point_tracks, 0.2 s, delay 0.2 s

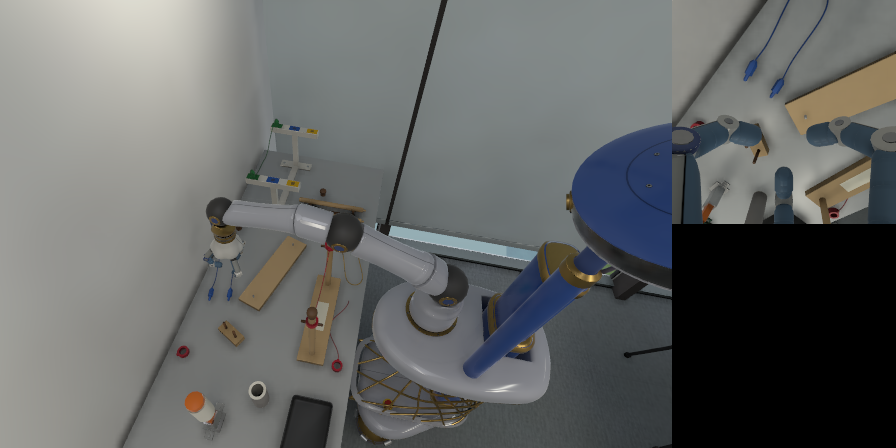R -327 131 1143, -12 65 75, 99 2 14, 46, tips 0 -31 133, 27 15 132, -27 15 133. Base. Camera 1175, 5 -62 -78
0: (225.4, 241.5, 1.053)
1: (218.5, 265.3, 1.139)
2: (240.4, 265.4, 1.148)
3: (0.000, -0.031, 0.133)
4: (0.027, 0.015, 0.132)
5: (-0.027, 0.015, 0.133)
base: (0.000, 0.000, 0.000)

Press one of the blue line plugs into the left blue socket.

0: (224.3, 259.7, 1.140)
1: (217.3, 280.5, 1.224)
2: (237.7, 280.8, 1.234)
5: (-0.027, 0.016, 0.133)
